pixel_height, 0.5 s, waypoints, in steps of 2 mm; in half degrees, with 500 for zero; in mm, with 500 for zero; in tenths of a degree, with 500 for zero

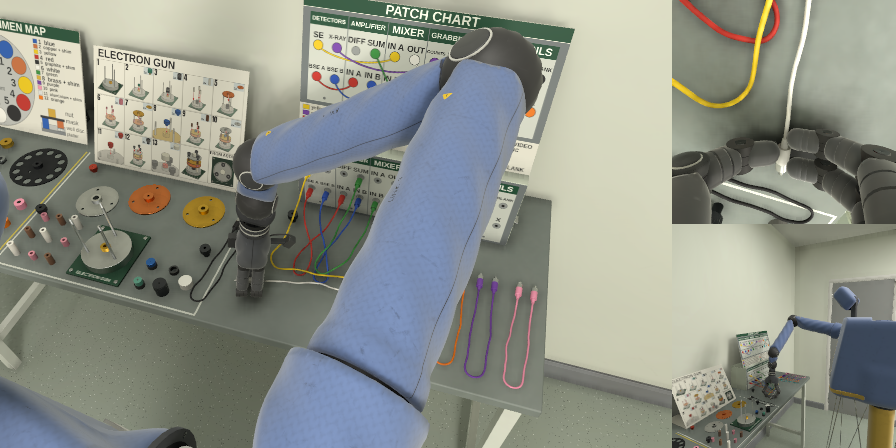R -193 987 695, -17 99 -1, 5 0 -100, 6, tips 0 -16 159, 15 12 160, -15 14 160. Base. Camera 1843, 0 75 66, 100 0 0

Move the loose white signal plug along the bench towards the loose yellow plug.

R249278431500500500494t500506497i500498499m500495498 B500500500
